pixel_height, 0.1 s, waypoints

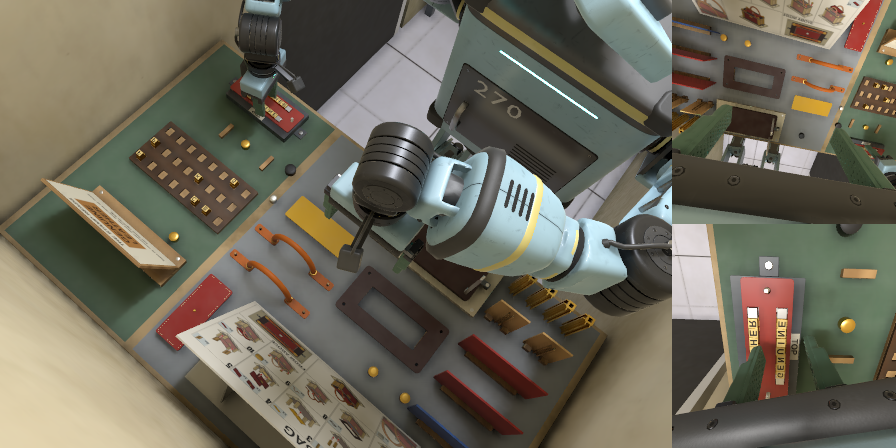R -61 1048 687, 2 100 -2, -41 -1 -91, 44. L 103 716 261, 0 100 0, -77 0 64, 110. Base. Camera 1115, 8 93 36, 100 -9 0

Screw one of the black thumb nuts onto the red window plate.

R275118066501467501500 L365236399 B500500500
